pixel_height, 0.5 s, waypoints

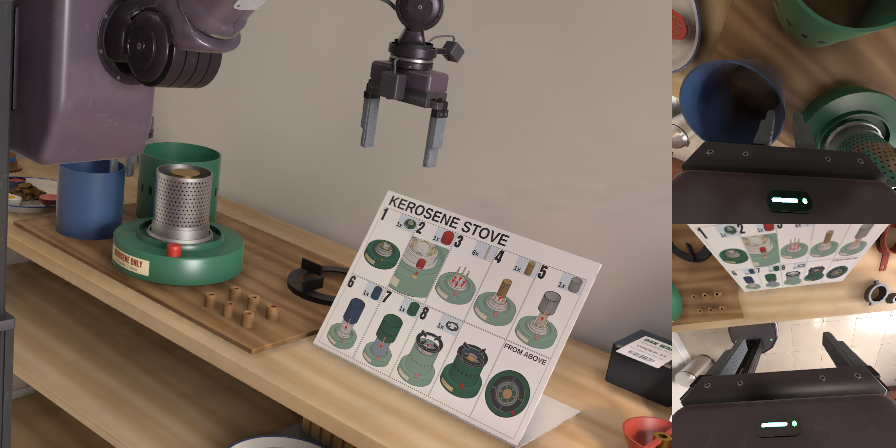R 130 303 1404, 0 100 0, 73 0 -69, 110. L -386 545 1992, 0 100 0, 97 0 -23, 26. Base. Camera 703, 4 29 96, 99 -12 0

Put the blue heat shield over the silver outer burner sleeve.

R398148399500500500500 L121168158500500500474 B500500500
